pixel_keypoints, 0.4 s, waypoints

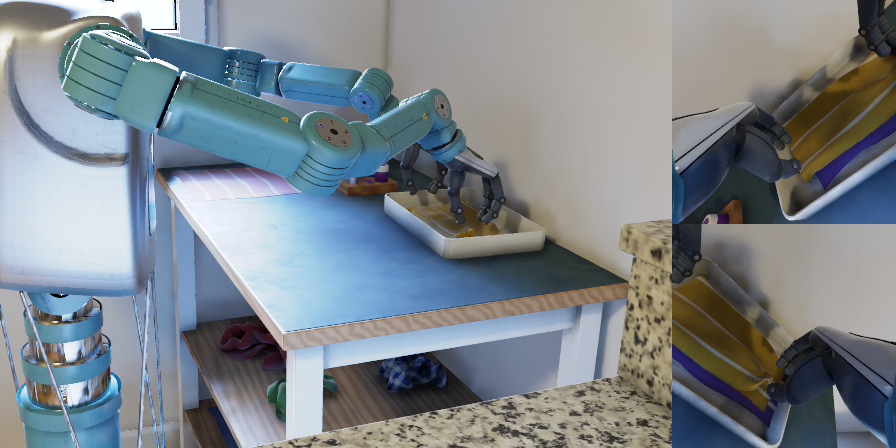R 242 -14 1511, 1 95 32, 95 -11 30, 27, tips 15 25 124, 21 68 125, 4 68 125. L 172 -72 1689, 1 95 31, -95 10 -30, 27, tips 15 -26 124, 21 -68 125, 4 -68 126. Base. Camera 508, 2 -95 -31

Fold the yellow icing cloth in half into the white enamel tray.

R618348490604452491634445492t500496500i500505500m500506500 L571319491560412492587406494t500506500i500495500m500495499
